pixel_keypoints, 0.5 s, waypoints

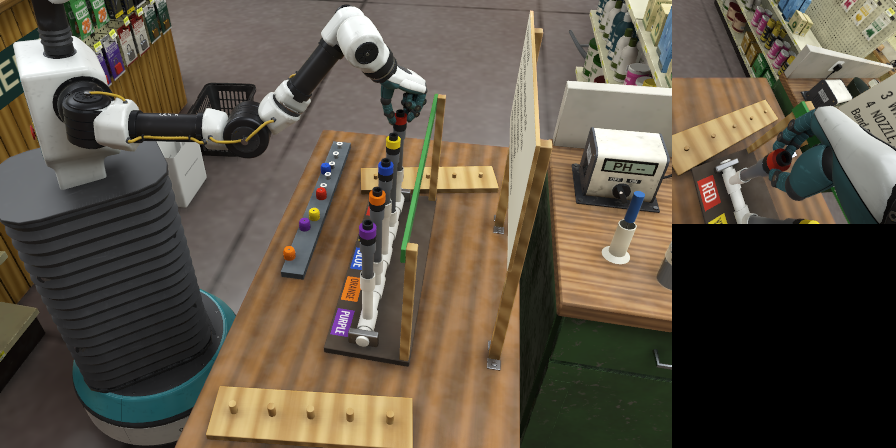R 137 -228 1225, 3 73 68, 89 -33 32, 20, tips 15 28 124, 24 62 125, 6 62 125, -10 43 56, -22 41 51. Base. Camera 906, -3 -76 -65

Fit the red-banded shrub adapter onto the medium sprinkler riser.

R565273510557351512567347508t505533487i496480492m500486494r500499500l500500500 B499500501
